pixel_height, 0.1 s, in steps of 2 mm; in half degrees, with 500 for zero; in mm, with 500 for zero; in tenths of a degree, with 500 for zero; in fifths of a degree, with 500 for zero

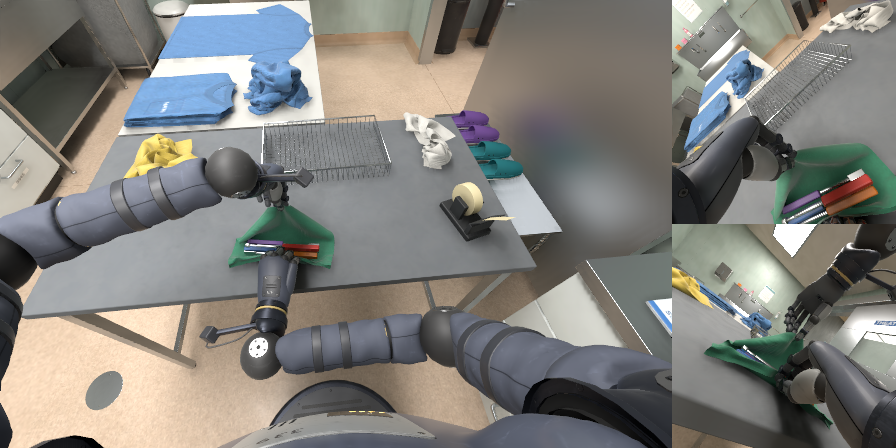R -132 577 310, 2 71 71, 1 -71 71, 0, tips 15 47 123, 21 55 125, 4 50 125, -13 46 122, -28 49 109. L -126 490 407, 3 100 0, -5 0 -100, 0, tips 17 -42 125, 26 -51 126, 4 -50 125, -13 -47 122, -28 -49 109. Base. Head -6 54. Camera 1437, 0 81 58, 100 0 0

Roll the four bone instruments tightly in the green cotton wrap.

R277260430t502517491i499489495m501495497r500500500l500500500 L280202473500500500500t501477490i494514494m500505497r500499500l500500500 B500500500 E499500
